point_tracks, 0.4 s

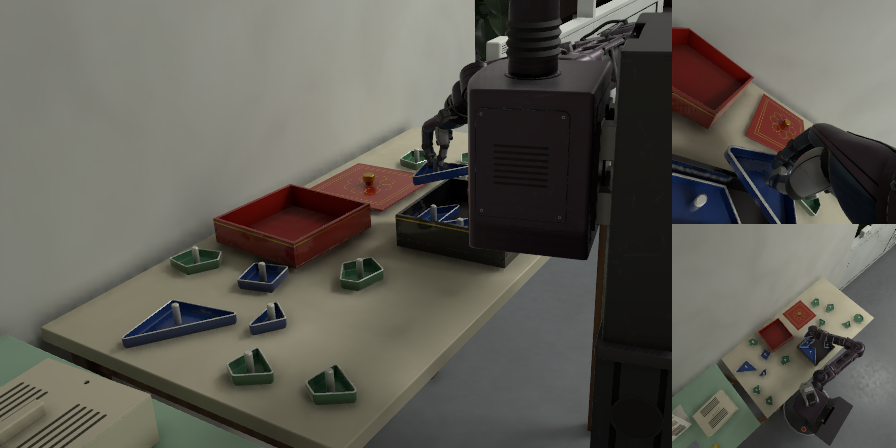R 202 -129 1621, 4 90 43, -58 -34 75, 5, tips 13 30 105, 20 47 106, 5 48 106, -8 34 50, -18 34 45. Base. Camera 673, -8 -91 -40
0: (436.2, 101.7, 1.569)
1: (439.4, 160.8, 1.611)
2: (431.0, 157.3, 1.630)
3: (0.013, 0.030, 0.105)
4: (0.020, 0.047, 0.106)
5: (0.005, 0.048, 0.106)
6: (-0.008, 0.034, 0.050)
7: (-0.018, 0.034, 0.045)
base: (0.000, 0.000, 0.000)

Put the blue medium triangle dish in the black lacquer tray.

0: (456.7, 103.5, 1.583)
1: (458.4, 161.7, 1.628)
2: (453.2, 158.5, 1.644)
3: (0.014, 0.037, 0.103)
4: (0.019, 0.043, 0.105)
5: (0.005, 0.045, 0.105)
6: (-0.008, 0.035, 0.050)
7: (-0.018, 0.033, 0.046)
